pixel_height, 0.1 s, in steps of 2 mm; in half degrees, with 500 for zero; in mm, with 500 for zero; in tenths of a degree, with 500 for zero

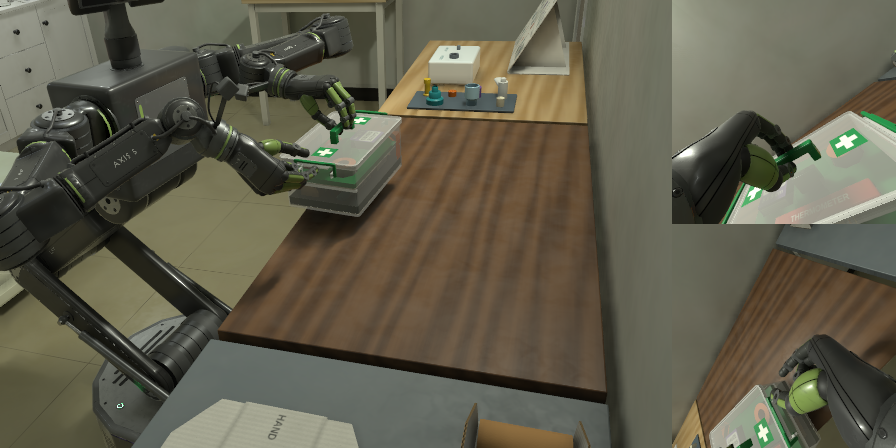R -77 431 990, 69 27 67, 41 62 -67, 10, tips 15 29 125, 15 63 125, 6 44 75, -10 40 66, -21 39 59. L -15 443 1195, 56 78 -27, -71 62 34, 9, tips 15 -33 124, 23 -56 125, 7 -57 124, -10 -43 56, -22 -42 51. Base. Camera 1396, -3 49 87, 100 6 0

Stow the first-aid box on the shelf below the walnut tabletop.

R306161483500500500501t500500500i500501500m500500499r500500500l501500500 L341123477500500500491t503475490i498510495m498509495r500500500l500500500 B442491524
